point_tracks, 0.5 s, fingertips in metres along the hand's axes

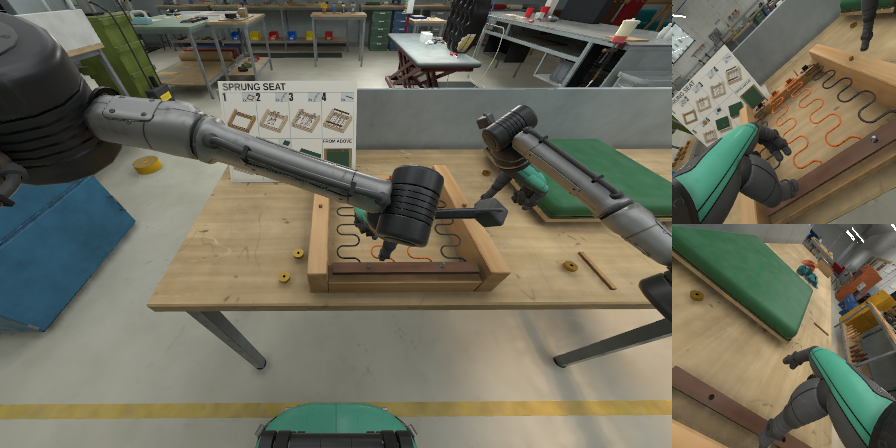R 419 -52 563, -1 69 73, 100 0 1, 96, tips 15 -11 123, 24 104 125, 6 104 125, -10 40 66, -21 39 59. L 88 38 433, 0 68 74, 0 74 -68, 34, tips 14 -22 125, 24 -71 125, 6 -71 125, -10 -41 65, -22 -40 58. Base. Head 0 38. Camera 465, 0 -68 -73
0: (532.2, 159.9, 0.476)
1: (478.6, 202.5, 0.563)
2: (524.3, 202.4, 0.564)
3 thumb: (0.015, -0.011, 0.123)
4 index: (0.024, 0.104, 0.125)
5 middle: (0.006, 0.104, 0.125)
6 ring: (-0.010, 0.040, 0.066)
7 little: (-0.021, 0.039, 0.059)
10: (391.7, 195.2, 0.344)
11: (382.2, 254.6, 0.414)
12: (378.5, 232.2, 0.451)
13 thumb: (0.014, -0.022, 0.125)
14 index: (0.024, -0.071, 0.125)
15 middle: (0.006, -0.071, 0.125)
16 ring: (-0.010, -0.041, 0.065)
17 little: (-0.022, -0.040, 0.058)
base: (0.000, 0.000, 0.000)
head: (0.000, 0.662)

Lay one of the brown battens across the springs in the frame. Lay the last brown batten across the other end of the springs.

0: (532.2, 159.7, 0.476)
1: (478.5, 202.4, 0.562)
2: (524.3, 202.2, 0.564)
3 thumb: (0.015, -0.011, 0.124)
10: (311.6, 178.3, 0.361)
11: (315.2, 237.8, 0.432)
12: (316.9, 217.2, 0.469)
13 thumb: (0.015, -0.022, 0.125)
16 ring: (-0.010, -0.040, 0.066)
17 little: (-0.021, -0.039, 0.059)
